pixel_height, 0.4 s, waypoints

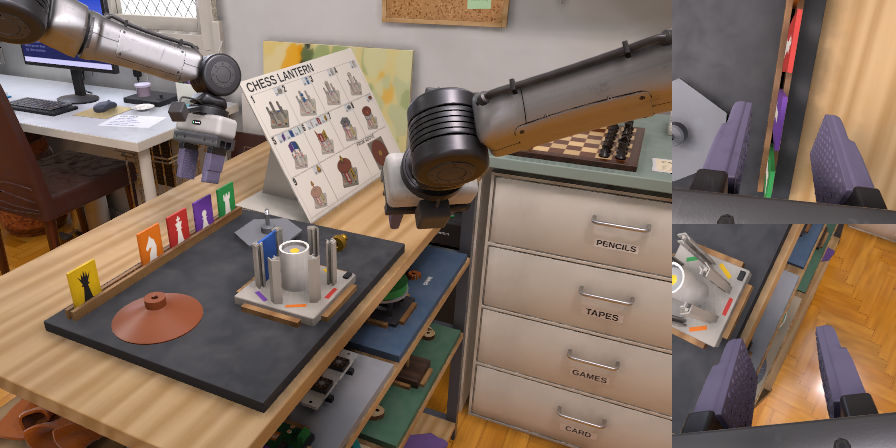R 92 305 673, -6 74 67, 100 0 9, 44. L -249 376 998, -20 91 -37, -89 0 47, 44. Base. Camera 513, -1 43 90, 100 2 0

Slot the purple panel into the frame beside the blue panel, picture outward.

R415209208 L199194098500501500472 B500500500
